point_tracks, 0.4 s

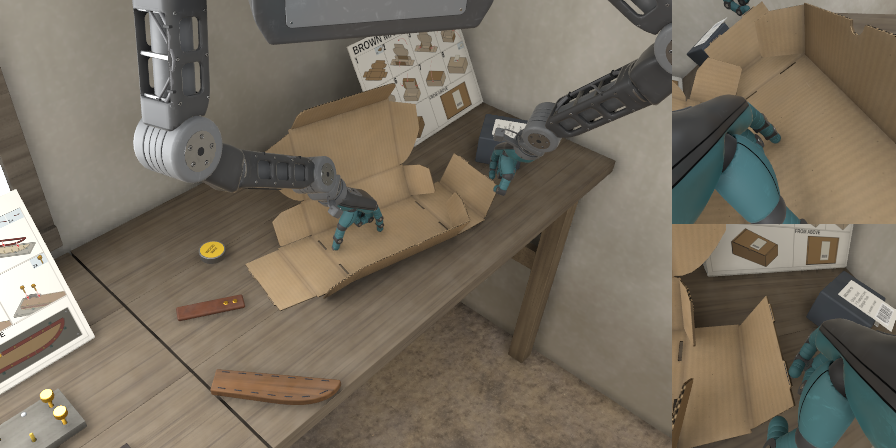R 345 -81 1466, -23 83 51, 2 -52 85, 28, tips 16 17 107, 16 76 107, 6 43 75, -10 40 67. L 50 25 1447, 0 76 65, -85 35 -41, 70, tips 15 12 123, 15 -102 125, 6 -43 74, -10 -40 66. Base. Camera 966, 1 -76 -65
0: (512.1, 137.0, 1.404)
1: (494.1, 191.1, 1.445)
2: (490.2, 180.7, 1.486)
3: (0.016, 0.017, 0.107)
4: (0.016, 0.076, 0.107)
5: (0.006, 0.043, 0.075)
6: (-0.010, 0.040, 0.067)
10: (359.6, 190.9, 1.368)
11: (340.7, 242.1, 1.428)
12: (375.2, 227.3, 1.465)
13: (0.015, 0.012, 0.123)
14: (0.015, -0.102, 0.125)
15: (0.006, -0.043, 0.074)
16: (-0.010, -0.040, 0.066)
base: (0.000, 0.000, 0.000)

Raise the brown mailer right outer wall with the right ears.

0: (512.9, 148.0, 1.429)
1: (492.9, 201.4, 1.458)
2: (485.4, 191.9, 1.499)
3: (0.016, 0.016, 0.107)
4: (0.016, 0.075, 0.107)
10: (358.6, 195.3, 1.372)
11: (341.9, 244.9, 1.434)
12: (370.7, 233.0, 1.465)
13: (0.015, 0.005, 0.125)
14: (0.016, -0.092, 0.127)
15: (0.006, -0.043, 0.075)
16: (-0.011, -0.040, 0.066)
